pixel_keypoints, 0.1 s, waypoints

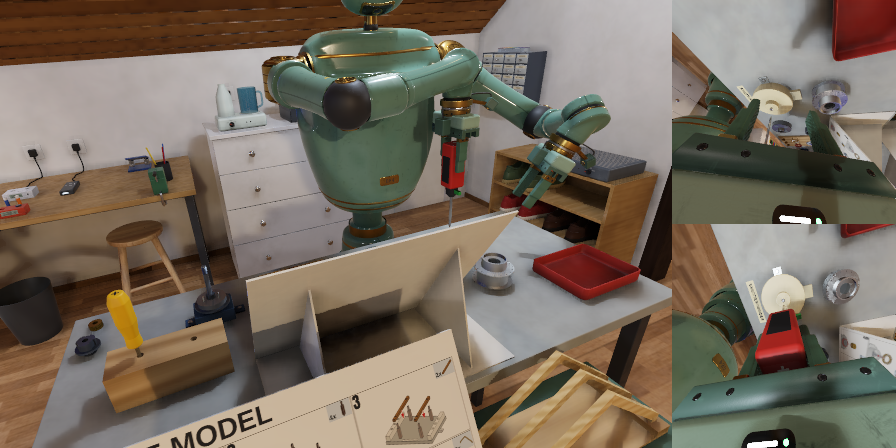R 279 -142 909, 7 90 42, 38 37 -85, 42. L 449 -65 907, -41 80 44, -13 43 -89, 65. Base. Camera 516, -6 -90 -43

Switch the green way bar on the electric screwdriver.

R587311455579388454592395461 L719392500 B500500500
